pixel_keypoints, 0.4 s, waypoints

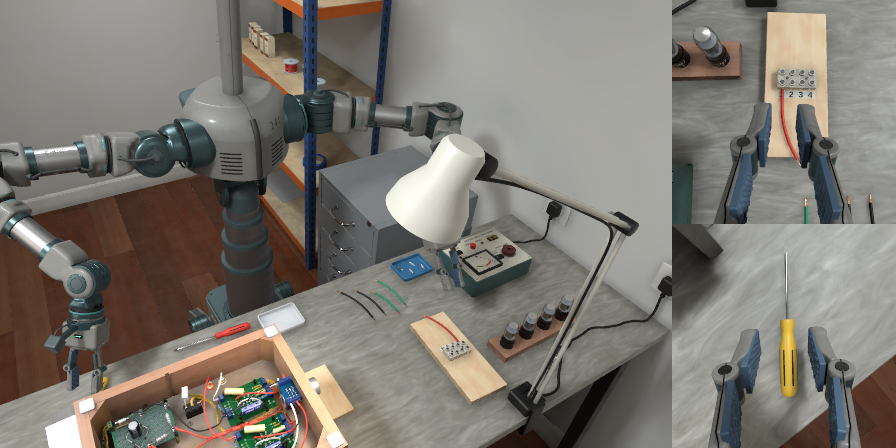R -508 323 1038, -10 98 15, -99 -11 10, 39. L 269 135 1180, 26 97 1, -90 24 -36, 20. Base. Camera 981, 3 -79 -61

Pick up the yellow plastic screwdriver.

R252691523265775522238769522 L602511500
